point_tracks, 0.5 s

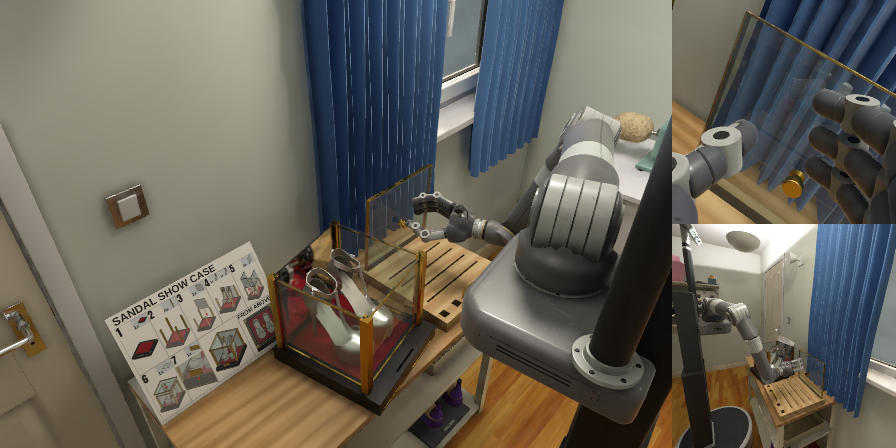R 244 -26 1532, -88 -22 41, 40 -81 42, 40, tips 0 -33 176, 30 30 178, 0 30 178, -30 30 178. Base. Camera 1814, -4 -82 -57
0: (454.8, 223.1, 1.483)
1: (412.5, 222.5, 1.520)
2: (419.0, 206.5, 1.545)
3: (0.000, -0.033, 0.176)
4: (0.030, 0.030, 0.178)
5: (0.000, 0.030, 0.178)
6: (-0.030, 0.030, 0.178)
base: (0.000, 0.000, 0.000)

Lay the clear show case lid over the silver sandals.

0: (454.0, 242.9, 1.518)
1: (414.5, 233.0, 1.566)
2: (425.3, 222.2, 1.598)
